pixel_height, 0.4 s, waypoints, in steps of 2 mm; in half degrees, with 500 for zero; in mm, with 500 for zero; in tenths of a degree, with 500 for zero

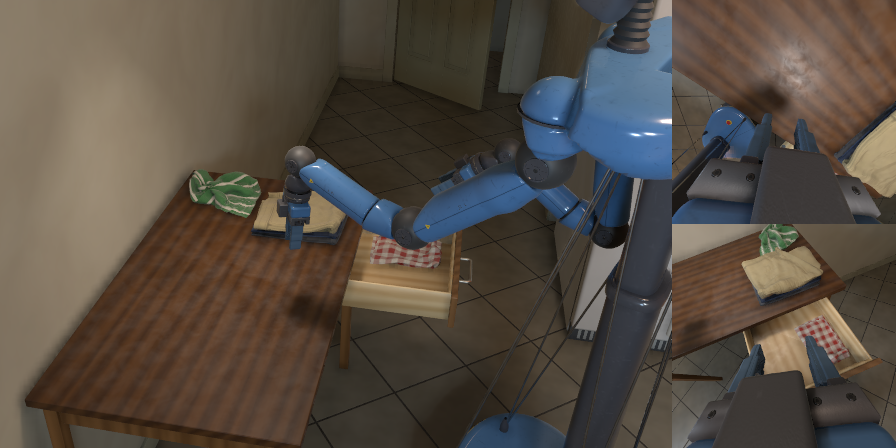R 322 1003 1783, -69 65 33, 42 -1 91, 60. L -81 1039 1547, -8 100 -2, -29 0 96, 34. Base. Camera 2041, 1 54 84, 100 -3 0

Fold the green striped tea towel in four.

R440184519500500500500 L292239501500500500500 B521519475
